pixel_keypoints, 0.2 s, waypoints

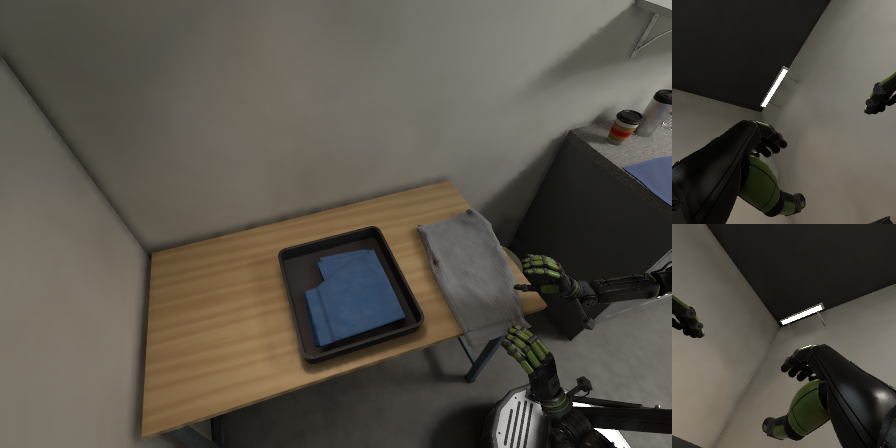R 512 150 968, -100 1 10, -8 -67 -74, 67, tips 15 6 125, 21 88 125, 4 88 125, -12 89 122, -27 90 109. L 424 277 860, -61 -55 57, 7 68 73, 67, tips 15 -6 124, 21 -88 125, 4 -88 126, -13 -89 121, -28 -90 109. Base. Camera 1029, -4 -66 -75

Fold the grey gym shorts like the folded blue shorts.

R732582497681593494690570500t500500500i500500500m500500500r500500500l500499500 L721730498668682498678659498t500500500i500500500m500500500r500500500l500499500 B499530460
